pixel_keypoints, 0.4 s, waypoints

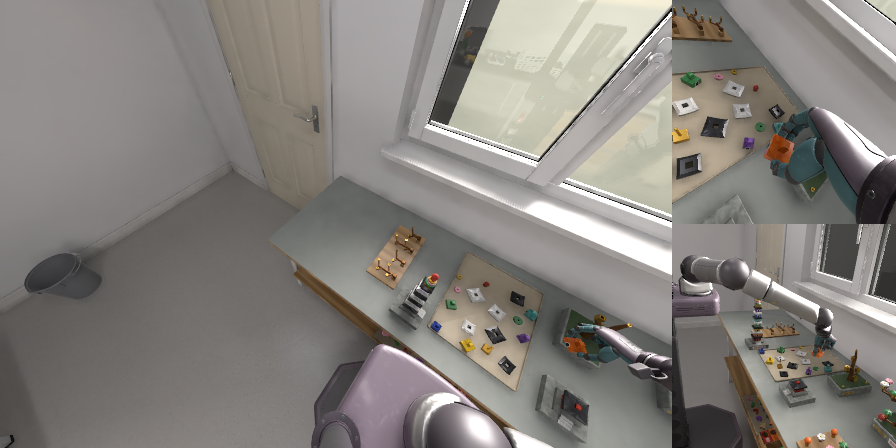R 739 370 684, -16 57 80, 14 -79 59, 34, tips 15 22 124, 23 72 125, 6 72 125, -10 43 56, -22 42 51. Base. Camera 933, 0 -60 -80

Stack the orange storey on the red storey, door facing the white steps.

R797702452756725457742703443t501518495i499491498m500492498r500500500l501500501
